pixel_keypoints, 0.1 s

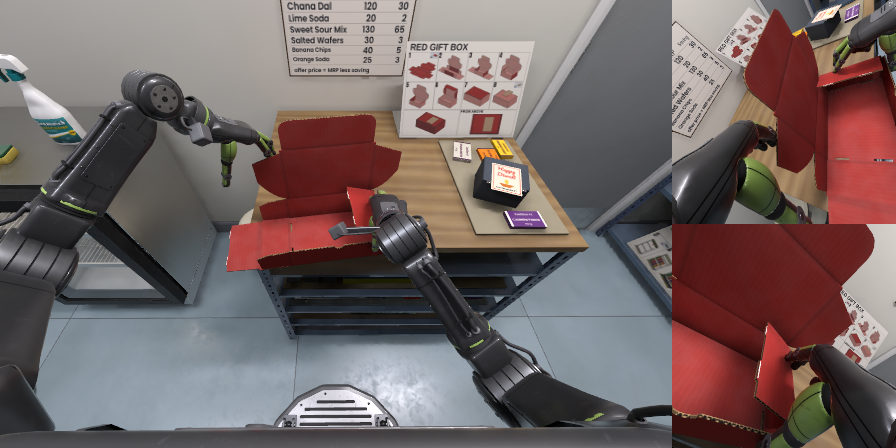R 94 1 648, 1 38 92, 4 -92 38, 96, tips 15 -11 123, 24 111 122, 6 107 125, -10 40 66, -22 39 60. L -191 -120 600, -1 62 78, -75 52 -42, 96, tips 15 12 123, 21 -105 124, 4 -106 125, -13 -107 121, -28 -104 102. Base. Head 0 52. Camera 1437, 0 -62 -78

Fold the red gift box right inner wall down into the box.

R545466507538532506538471503t500502500i500494502m500500500r500500500l500500499 L398345501392435503435403499t500500500i500500500r500501500l500500500 B500500500
